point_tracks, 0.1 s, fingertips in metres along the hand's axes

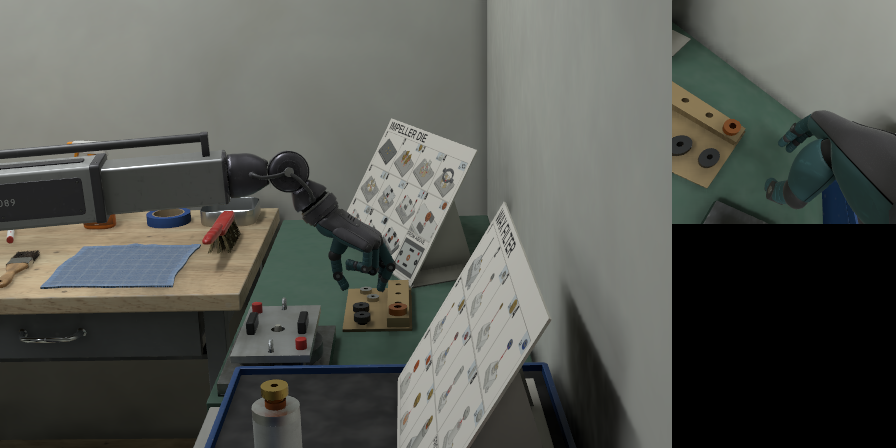R 46 99 1642, 6 96 28, 99 -1 -17, 48, tips 15 16 122, 23 79 123, 7 79 123, -9 31 78, -18 32 70. Base. Camera 1573, -4 -96 -28
0: (358.0, 213.5, 1.608)
1: (342.2, 281.4, 1.648)
2: (381.7, 281.3, 1.636)
3 thumb: (0.015, 0.016, 0.122)
4 index: (0.023, 0.079, 0.123)
5 middle: (0.007, 0.079, 0.123)
6 ring: (-0.009, 0.031, 0.078)
7 little: (-0.018, 0.032, 0.070)
base: (0.000, 0.000, 0.000)

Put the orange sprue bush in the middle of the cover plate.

0: (373.7, 215.7, 1.649)
1: (358.0, 282.0, 1.688)
2: (396.9, 281.8, 1.677)
7 little: (-0.018, 0.032, 0.071)
